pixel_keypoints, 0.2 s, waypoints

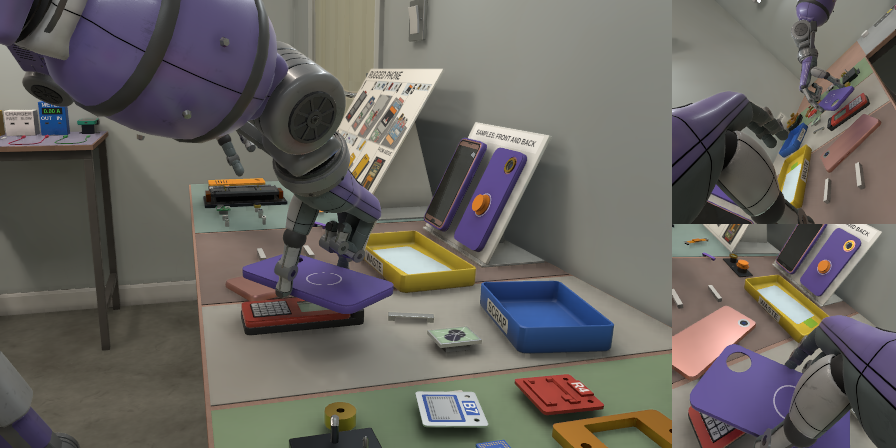R -20 50 626, -21 89 41, 66 -19 73, 52, tips 15 1 125, 15 91 126, 6 45 62, -10 43 56. L -141 -107 943, 44 89 -12, -39 31 86, 83, tips 15 2 124, 24 -95 125, 6 -95 125, -10 -40 66. Base. Camera 268, 1 -97 -25

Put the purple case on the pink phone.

R496403513455568532497553503t500510501i500490500m500499501r500500500 L378298500t500500500i500501500m500501500r500500500 B500500500
